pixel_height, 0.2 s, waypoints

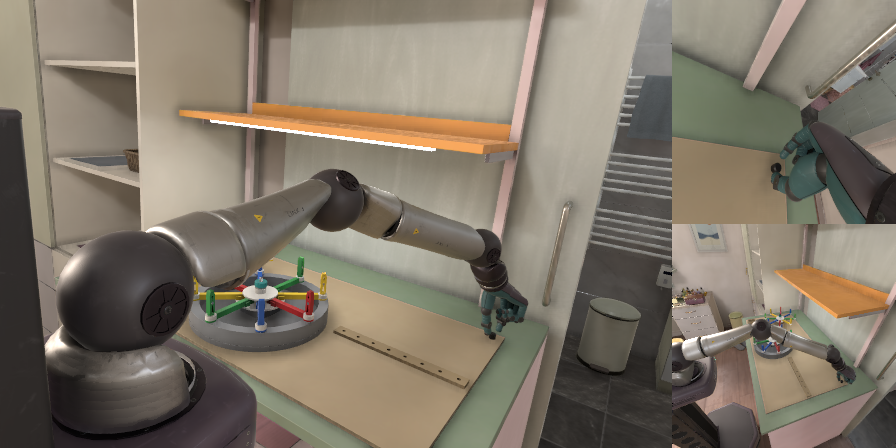R 397 449 884, 0 100 0, 85 0 52, 12, tips 15 28 124, 15 66 126, 6 43 74, -10 40 66, -21 39 59. Base. Camera 483, 2 26 97, 100 -8 0

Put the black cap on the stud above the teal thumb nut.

R492331022500500500491t500506500i501491500m500500499r500500499l500500499 B500500500
